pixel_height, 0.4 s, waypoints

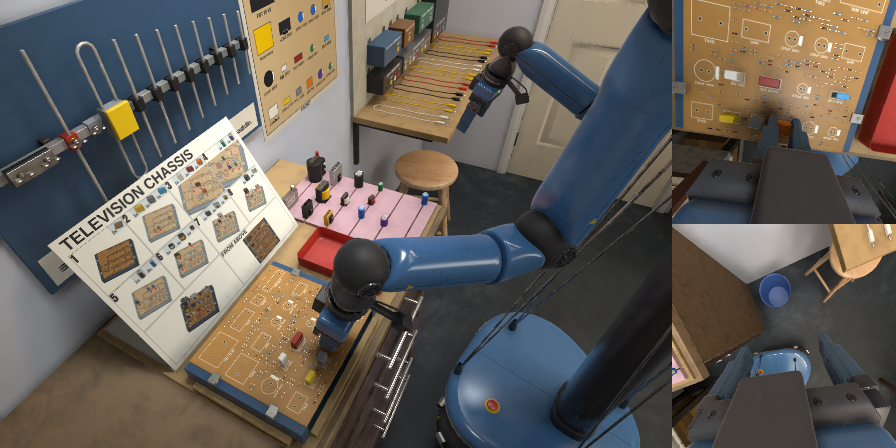R 346 590 1018, -23 96 19, 64 0 77, 94. L -35 635 383, -22 97 12, 47 0 88, 19. Base. Camera 707, -3 69 72, 100 4 0

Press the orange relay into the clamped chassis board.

R470118117 L332340058500500501481
